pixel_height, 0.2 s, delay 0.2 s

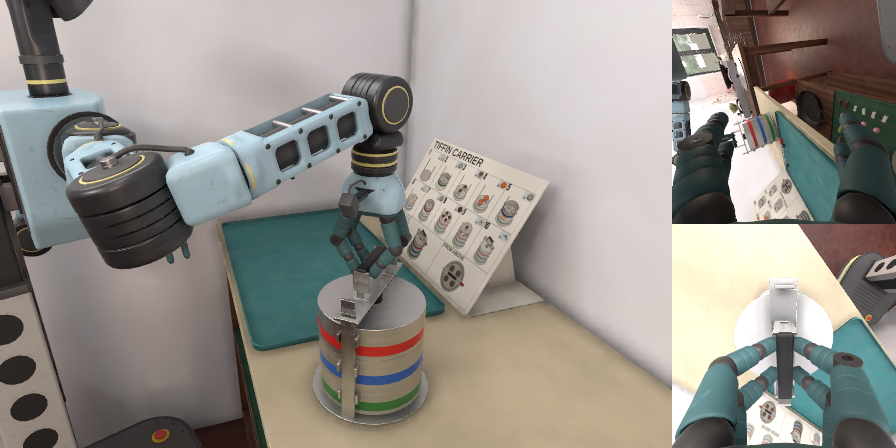R 45 299 587, -2 100 1, -90 -2 43, 11, tips 19 -13 130, 19 15 130, -19 15 131, -19 -13 130. L -373 416 944, 38 42 -82, -1 89 45, 112, tips 19 66 131, 19 -66 131, -19 -66 131, -19 66 131. Base. Camera 523, 0 38 93, 100 1 0

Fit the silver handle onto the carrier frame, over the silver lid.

R369262222500500500507t500495500i500505500m500505500r500495500 L170237107500500500500m500500500
